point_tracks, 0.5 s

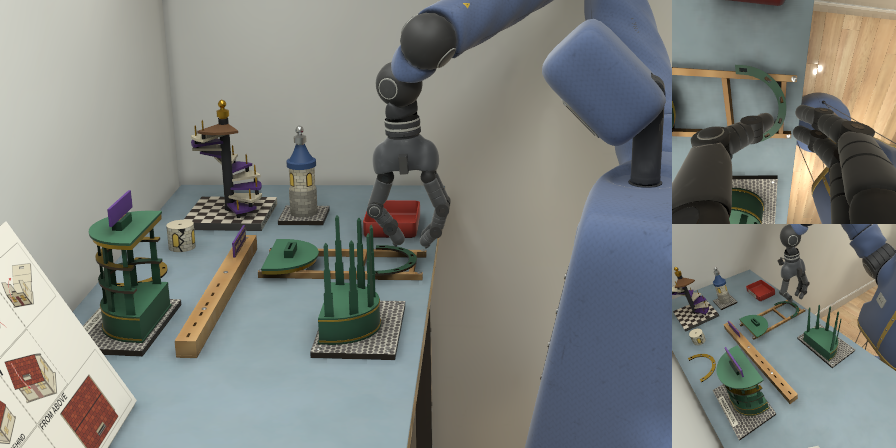R 131 16 1934, 10 94 33, 99 -5 -16, 27, tips 0 -25 176, 15 24 178, -15 24 178. Base. Camera 1543, -4 -94 -34
0: (405.3, 165.9, 1.894)
1: (397.7, 233.0, 1.937)
2: (424.7, 231.6, 1.930)
3: (0.000, -0.025, 0.176)
4: (0.015, 0.024, 0.178)
5: (-0.015, 0.024, 0.178)
base: (0.000, 0.000, 0.000)

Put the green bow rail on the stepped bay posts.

0: (406.3, 181.5, 1.904)
1: (398.2, 247.9, 1.947)
2: (425.1, 246.7, 1.940)
3: (0.000, -0.026, 0.176)
4: (0.015, 0.025, 0.178)
